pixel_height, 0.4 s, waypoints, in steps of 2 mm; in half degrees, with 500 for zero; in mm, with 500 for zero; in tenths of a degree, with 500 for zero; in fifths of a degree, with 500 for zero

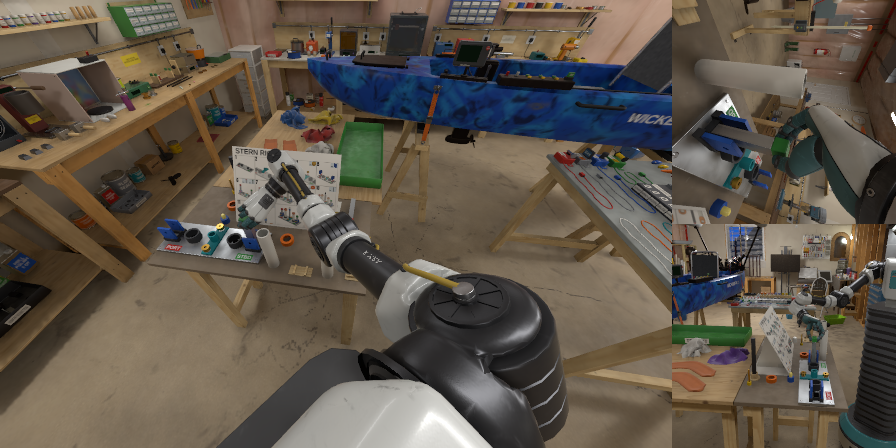R -299 535 513, -78 62 12, -16 -1 -99, 19, tips 15 28 125, 24 62 126, 6 62 125, -11 43 56, -22 42 51. Base. Head -41 47. Camera 1546, 0 73 68, 100 0 0

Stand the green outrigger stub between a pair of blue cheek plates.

R245220505500500500514t501493500i500510499m500509500r500498503l501498502 B500500500 E501500
